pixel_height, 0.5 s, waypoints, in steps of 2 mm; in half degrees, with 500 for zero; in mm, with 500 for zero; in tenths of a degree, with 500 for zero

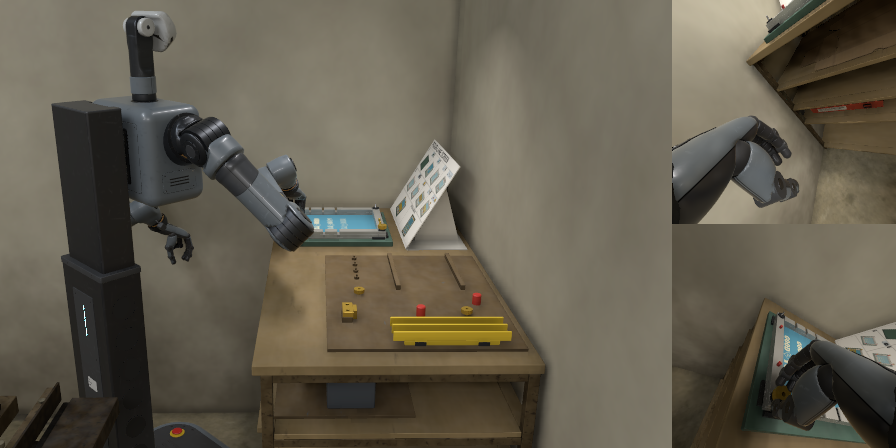R -136 647 1985, -2 100 0, 31 0 95, 17, tips 17 29 123, 25 62 124, 6 64 124, -14 43 56. L -512 809 2083, 0 100 0, -69 1 -72, 30, tips 17 -24 124, 26 -70 125, 6 -70 125, -13 -41 66. Base. Camera 1597, 0 31 95, 100 -1 0

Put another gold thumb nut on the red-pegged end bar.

R289221475500566500486t501511497i499494498m500494498r500500500 L179257394500500500501t500500500i500500500m500500500r500500499 B500500500
